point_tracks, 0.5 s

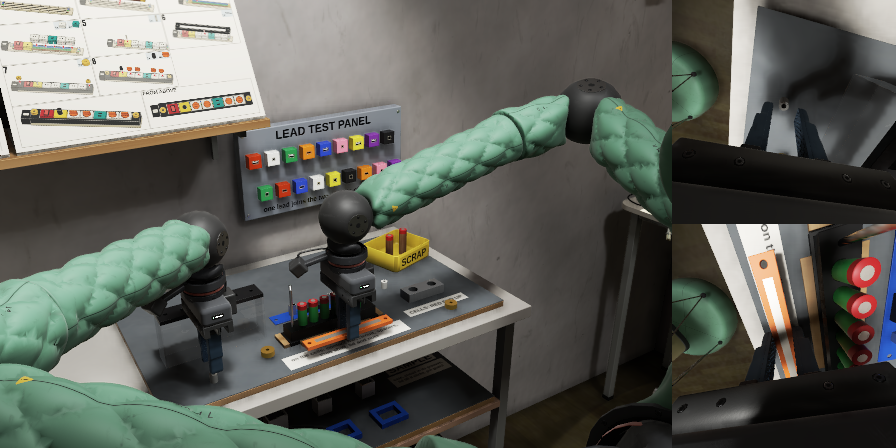R 21 181 1143, 3 92 38, -49 -32 81, 21. L -199 216 1050, 2 92 38, -49 -32 81, 27. Camera 656, -3 -92 -39
0: (345.9, 265.0, 1.097)
1: (353.3, 332.3, 1.126)
2: (341.4, 321.6, 1.160)
10: (203.2, 291.9, 1.004)
11: (205.9, 351.0, 1.069)
12: (216.0, 365.5, 1.031)

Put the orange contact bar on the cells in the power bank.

0: (345.1, 245.8, 1.085)
1: (352.1, 313.7, 1.116)
2: (341.3, 304.6, 1.146)
10: (203.2, 292.0, 1.004)
11: (205.9, 351.0, 1.070)
12: (216.0, 365.5, 1.031)
